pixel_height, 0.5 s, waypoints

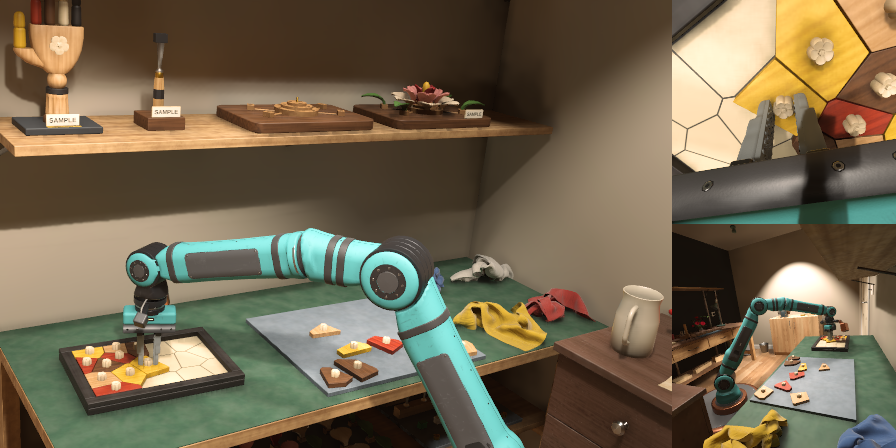R -333 852 1558, 0 100 0, -97 0 -23, 21. Camera 896, 3 30 95, 99 -10 0

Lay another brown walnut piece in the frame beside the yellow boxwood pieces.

R148353056500500500509
